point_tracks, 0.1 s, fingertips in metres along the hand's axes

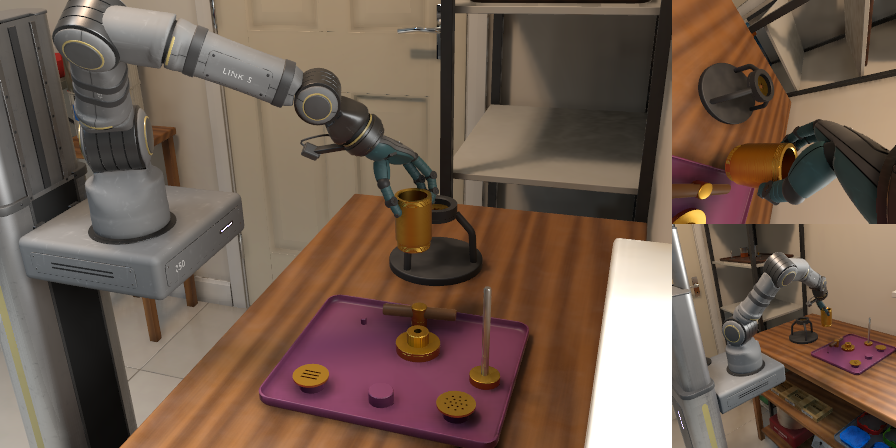R 113 -30 1129, 34 94 5, 76 -30 57, 48, tips 14 10 104, 19 70 105, 4 70 105. Base. Camera 636, -5 -91 -42
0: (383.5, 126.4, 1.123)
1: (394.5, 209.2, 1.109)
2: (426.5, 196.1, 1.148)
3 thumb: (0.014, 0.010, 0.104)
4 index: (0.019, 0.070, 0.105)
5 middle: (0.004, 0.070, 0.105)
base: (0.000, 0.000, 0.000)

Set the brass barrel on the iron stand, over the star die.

0: (401.7, 99.3, 1.165)
1: (417.6, 177.1, 1.156)
2: (440.1, 167.7, 1.188)
3 thumb: (0.015, 0.036, 0.098)
4 index: (0.018, 0.051, 0.102)
5 middle: (0.004, 0.060, 0.103)
